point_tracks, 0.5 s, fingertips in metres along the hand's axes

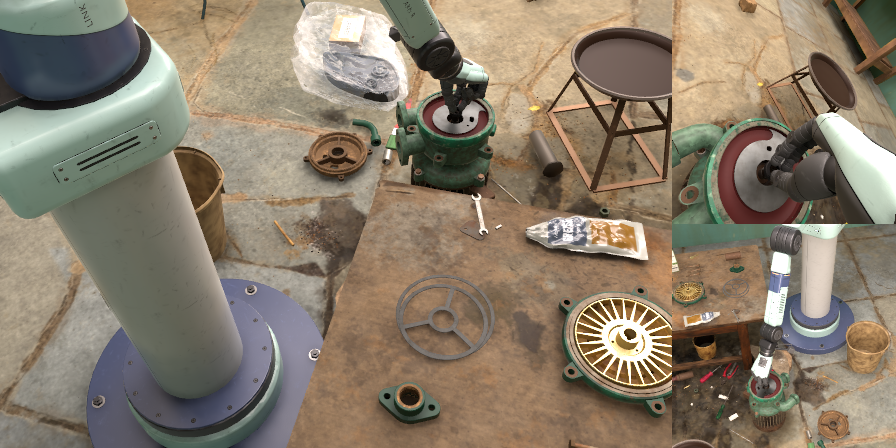R 245 -244 1294, 6 66 75, 76 -52 40, 2, tips 15 38 125, 24 56 126, 6 55 126, -10 40 67, -21 39 60. Camera 1187, -6 -64 -77
0: (460.2, 53.2, 1.204)
1: (451.3, 106.1, 1.290)
2: (458.7, 101.2, 1.299)
3 thumb: (0.015, 0.038, 0.125)
4 index: (0.024, 0.056, 0.126)
5 middle: (0.006, 0.055, 0.126)
6 ring: (-0.010, 0.040, 0.067)
7 little: (-0.021, 0.039, 0.060)

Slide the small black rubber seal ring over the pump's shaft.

0: (459.3, 62.0, 1.214)
1: (448.7, 113.8, 1.300)
2: (456.0, 109.1, 1.309)
3 thumb: (0.015, 0.039, 0.125)
5 middle: (0.006, 0.055, 0.125)
